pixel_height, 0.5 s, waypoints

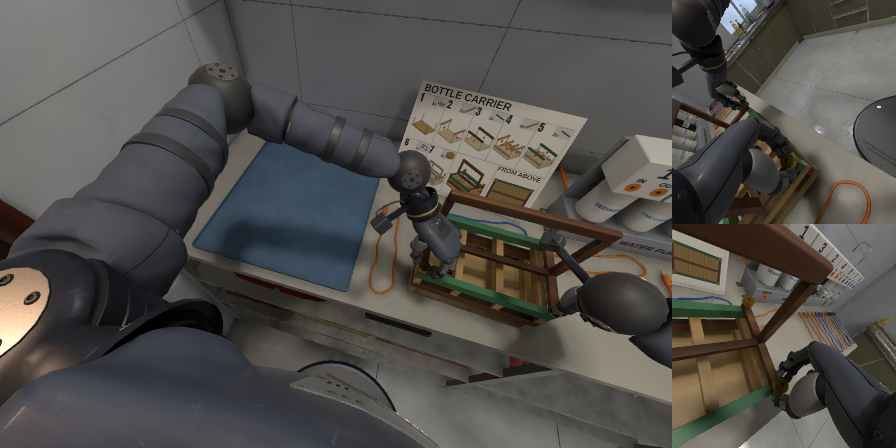R 438 507 152, 0 100 1, 94 0 34, 19, tips 15 30 124, 24 63 126, 6 64 125, -10 40 65, -21 39 59. L 191 505 245, -1 100 1, -76 -1 65, 21, tips 15 -29 124, 24 -64 125, 7 -64 126, -10 -40 66, -21 -39 59. Base. Head 25 55. Camera 643, 0 82 57, 100 0 0

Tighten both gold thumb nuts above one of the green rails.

R560308136500534500485t501509498i499496499m500495499r500500494l501500495 L424264137500534500483t499489497i499508498m499507497r500500495l501499495 B500500500 E501499
